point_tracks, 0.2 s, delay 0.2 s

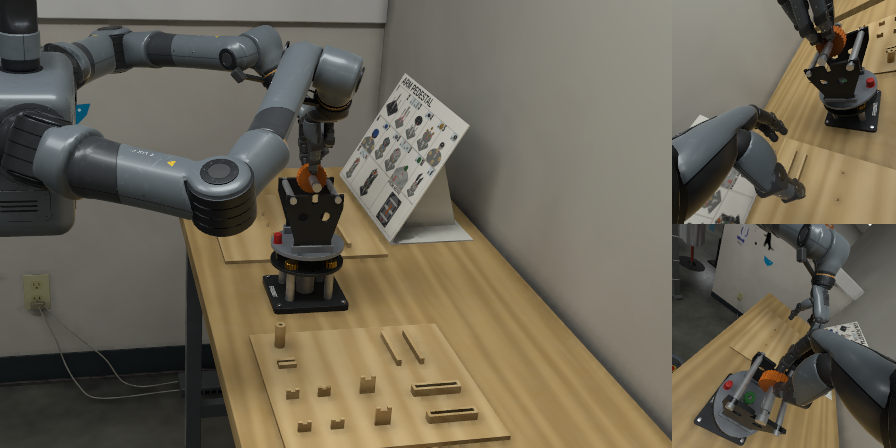R -44 -109 1788, -6 92 39, -21 -39 90, 10, tips 16 34 123, 25 60 124, 6 60 124, -14 43 56. L -79 -148 2010, -7 92 39, -90 -23 38, 75, tips 17 -1 123, 28 -92 125, 6 -92 124, -13 -40 67. Base. Camera 1723, 6 -92 -39
0: (314.2, 97.6, 1.742)
1: (312.1, 165.3, 1.775)
2: (308.9, 159.6, 1.802)
3: (0.016, 0.034, 0.123)
4: (0.025, 0.060, 0.124)
5: (0.006, 0.060, 0.124)
6: (-0.014, 0.043, 0.056)
10: (299.1, 91.8, 1.963)
11: (275.1, 144.8, 2.028)
12: (316.7, 154.3, 1.992)
13: (0.017, -0.001, 0.123)
14: (0.028, -0.092, 0.125)
15: (0.006, -0.092, 0.124)
16: (-0.013, -0.040, 0.067)
base: (0.000, 0.000, 0.000)

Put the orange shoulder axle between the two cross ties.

0: (313.8, 100.7, 1.743)
1: (310.7, 167.2, 1.781)
2: (308.6, 163.4, 1.799)
3: (0.020, 0.057, 0.114)
4: (0.024, 0.048, 0.120)
5: (0.006, 0.050, 0.119)
6: (-0.013, 0.043, 0.056)
10: (298.9, 91.7, 1.963)
11: (274.8, 144.7, 2.028)
12: (316.7, 154.3, 1.992)
14: (0.027, -0.093, 0.125)
15: (0.006, -0.093, 0.124)
